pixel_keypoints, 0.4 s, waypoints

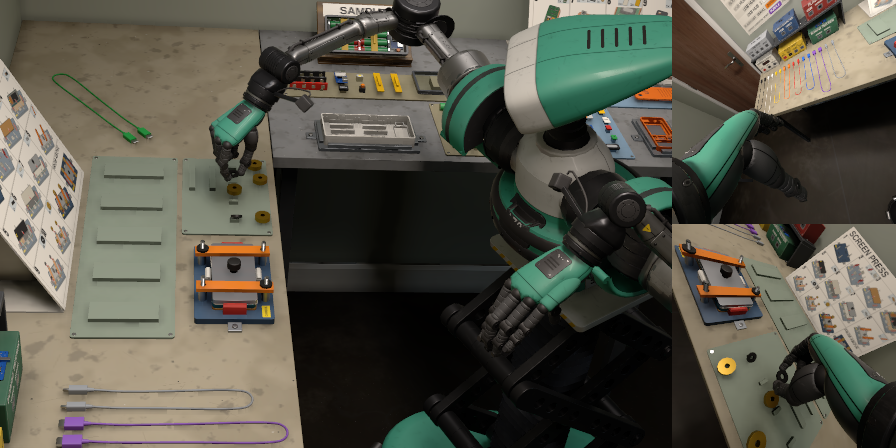R -194 -98 2136, -10 80 59, -75 32 -57, 7, tips 15 31 124, 15 62 125, 6 44 64, -10 41 58, -22 41 53. L 257 143 1553, -10 80 59, 88 -20 43, 96, tips 15 12 123, 21 -106 124, 4 -106 125, -13 -107 122, -28 -104 102. Base. Camera 1247, 10 -81 -58

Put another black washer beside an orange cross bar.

R402302485404384484396388486t501507499i501494498m500501500r500500500l500500500 L701551500 B500500500
